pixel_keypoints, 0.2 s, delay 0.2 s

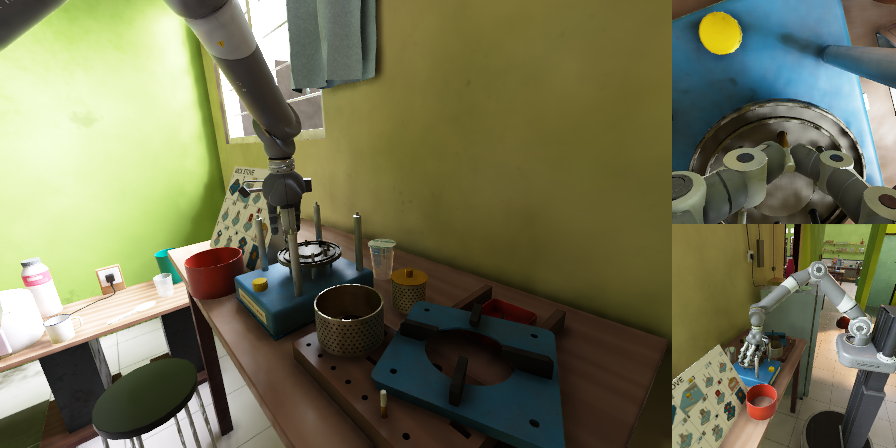R -117 41 753, 4 93 37, -25 -35 90, 0, tips 0 -10 173, 30 94 176, 0 13 178, -30 94 177. Base. Camera 400, -7 -96 -28

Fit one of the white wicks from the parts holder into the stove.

R448464504453535502452531503t500525486i500500500m500456472r500500500 B500500500
